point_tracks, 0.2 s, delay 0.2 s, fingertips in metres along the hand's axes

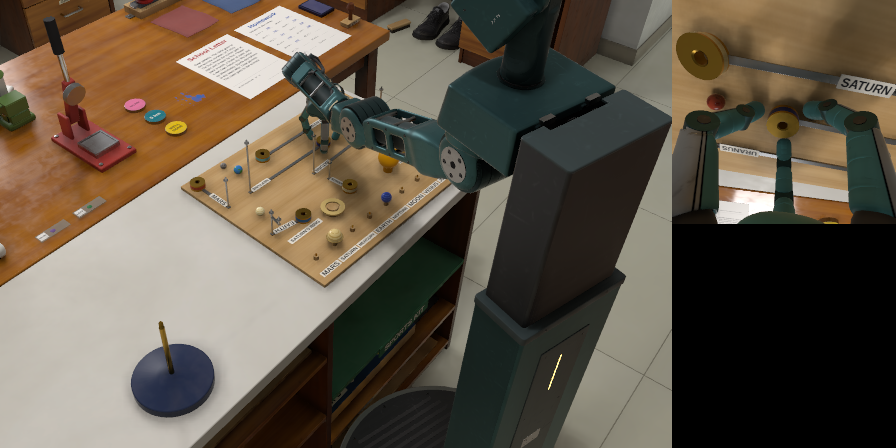R -31 -212 1880, -5 68 73, -85 35 -38, 49, tips 0 -33 152, 28 16 153, -28 16 153. Base. Camera 1167, 2 -73 -69
0: (324.4, 99.8, 1.792)
1: (334.4, 134.0, 1.893)
2: (310.8, 142.6, 1.866)
3 thumb: (0.000, -0.033, 0.152)
4 index: (0.028, 0.016, 0.153)
5 middle: (-0.028, 0.016, 0.153)
base: (0.000, 0.000, 0.000)

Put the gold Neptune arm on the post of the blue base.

0: (324.4, 100.0, 1.792)
1: (332.7, 134.8, 1.891)
2: (312.6, 142.0, 1.869)
3 thumb: (0.000, -0.026, 0.152)
4 index: (0.022, 0.013, 0.151)
5 middle: (-0.022, 0.013, 0.151)
